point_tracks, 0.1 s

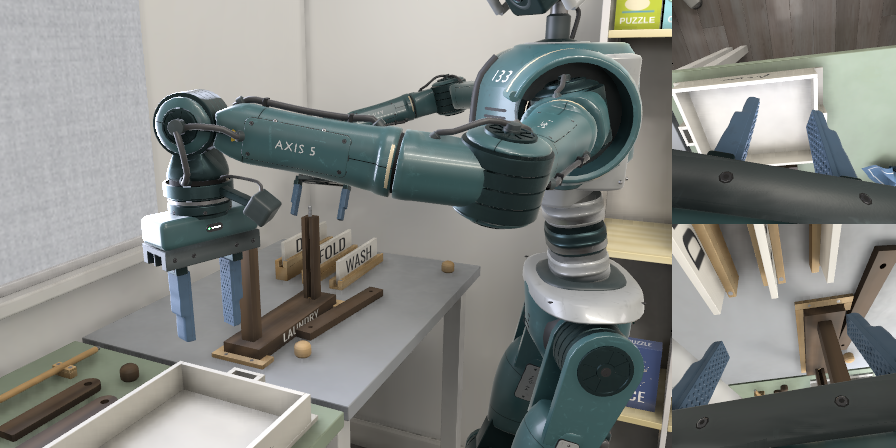R -44 -27 1574, -17 98 -14, 92 10 -38, 110. L -134 102 700, 3 97 25, -73 19 -65, 45. Base. Camera 560, -2 -96 -26
0: (324.9, 163.2, 1.591)
1: (291.9, 209.0, 1.599)
2: (341.6, 214.4, 1.550)
10: (199.5, 209.2, 0.669)
11: (181.3, 328.6, 0.678)
12: (234.3, 310.7, 0.721)
base: (0.000, 0.000, 0.000)

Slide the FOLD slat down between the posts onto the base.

0: (330.6, 165.9, 1.609)
1: (298.5, 211.3, 1.624)
2: (346.0, 216.8, 1.567)
10: (199.3, 209.4, 0.669)
11: (181.2, 328.7, 0.678)
12: (234.2, 310.8, 0.721)
